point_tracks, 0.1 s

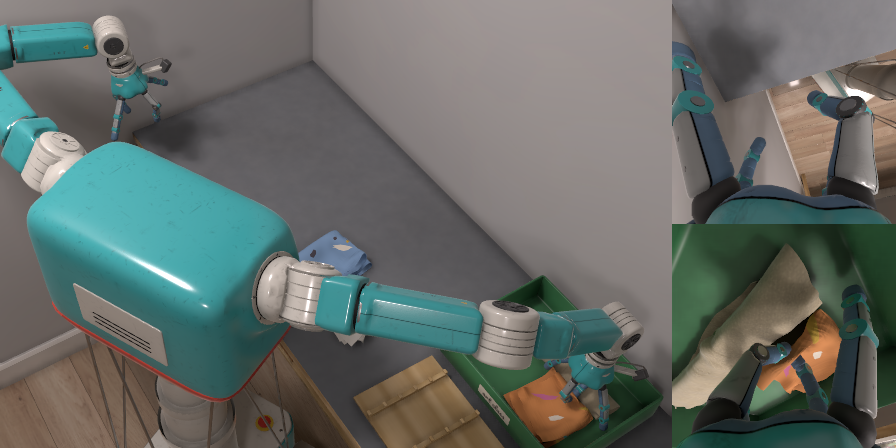R 464 332 1642, -15 70 70, -83 30 -48, 0, tips 0 2 121, 79 0 121, 0 16 119, -76 0 121. L -442 -252 1922, 13 64 75, 88 28 -39, 69, tips 0 41 123, 97 0 108, 0 -42 123, -96 0 109. Base. Camera 1484, 2 -65 -76
0: (596.7, 357.3, 1.558)
1: (577.4, 391.5, 1.647)
2: (570.2, 395.6, 1.637)
3: (0.000, 0.002, 0.121)
4: (0.079, 0.000, 0.121)
5: (0.000, 0.016, 0.119)
6: (-0.076, 0.000, 0.121)
10: (124.0, 71.1, 1.832)
11: (156.4, 116.9, 1.905)
12: (125.5, 107.8, 1.940)
13: (0.000, 0.041, 0.123)
14: (0.097, 0.000, 0.108)
15: (0.000, -0.042, 0.123)
16: (-0.096, 0.000, 0.109)
base: (0.000, 0.000, 0.000)

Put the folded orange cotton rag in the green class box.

0: (596.8, 357.4, 1.558)
1: (579.2, 390.6, 1.649)
2: (568.4, 396.7, 1.634)
3: (0.000, -0.003, 0.121)
4: (0.075, 0.000, 0.122)
5: (0.000, 0.025, 0.122)
6: (-0.073, 0.000, 0.123)
10: (124.1, 71.1, 1.832)
11: (156.5, 116.9, 1.905)
12: (125.4, 107.7, 1.940)
13: (0.000, 0.042, 0.123)
16: (-0.097, 0.000, 0.108)
